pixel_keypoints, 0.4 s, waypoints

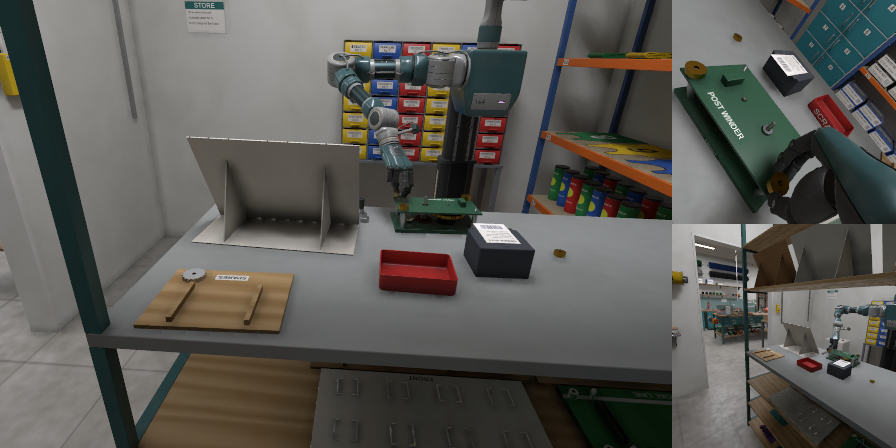R 189 -96 1182, -3 92 39, 36 37 -86, 19, tips 15 29 124, 24 64 125, 6 64 124, -10 43 56, -22 42 51. Base. Camera 455, 2 -92 -39

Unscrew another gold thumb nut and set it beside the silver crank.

R566385496561443491564447502t502519494i498492498m500492497r500500500l501499500 B500500500
